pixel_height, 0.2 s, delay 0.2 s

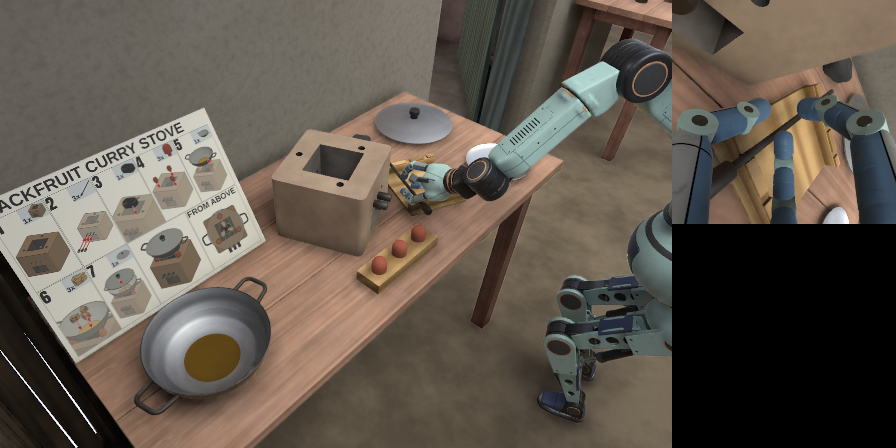R 190 810 1033, -55 55 63, 47 -43 78, 26, tips 0 -21 147, 18 10 147, -18 10 147. Base. Camera 899, 0 68 74, 100 0 0

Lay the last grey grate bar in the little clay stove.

R410178079481527489501t500500500i500500500m500500500 B500500500
